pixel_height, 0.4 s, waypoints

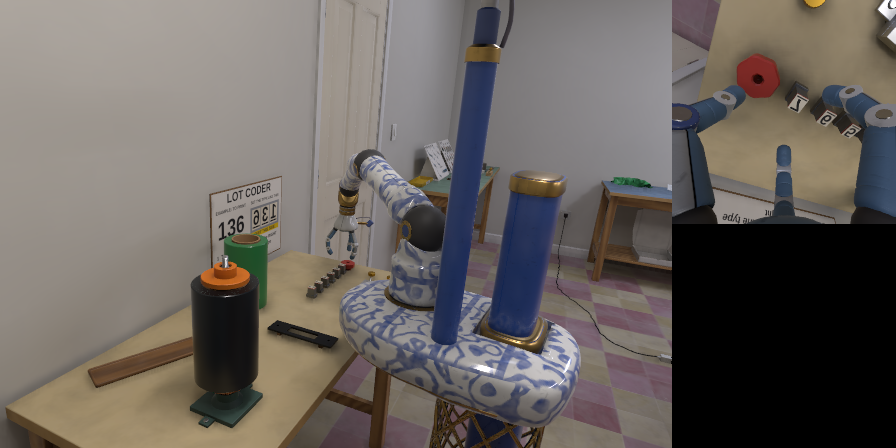R 62 565 1587, -1 100 0, -42 -1 -91, 84, tips 0 -50 147, 43 25 147, -43 25 146. Base. Camera 651, 2 28 96, 100 -6 0

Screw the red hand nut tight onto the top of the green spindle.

R343251086500500500501t500499499i500500500m500500500 B504464500
